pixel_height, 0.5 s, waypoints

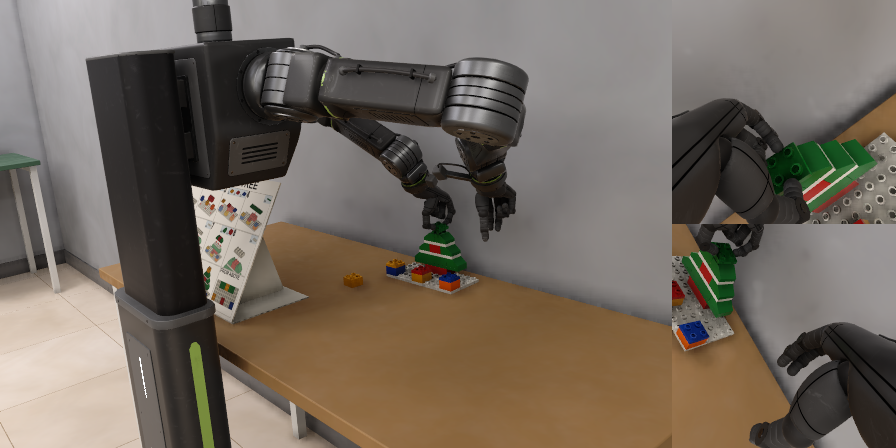R 267 343 1181, 1 100 0, 45 0 89, 56, tips 13 5 104, 20 73 105, 5 73 105, -9 34 55, -19 34 49. L 201 392 1393, -1 100 -2, -77 -2 -64, 17, tips 14 -19 91, 14 -58 91, 5 -38 53, -9 -36 47, -18 -35 43. Base. Camera 506, -2 25 97, 100 8 0

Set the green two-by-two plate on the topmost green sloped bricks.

R489229163500500500499t499500500i500499500m500500500r500500499l500500499 L438228112480498494485t501490496i502511495m500500501r500500500l500500500 B500500500
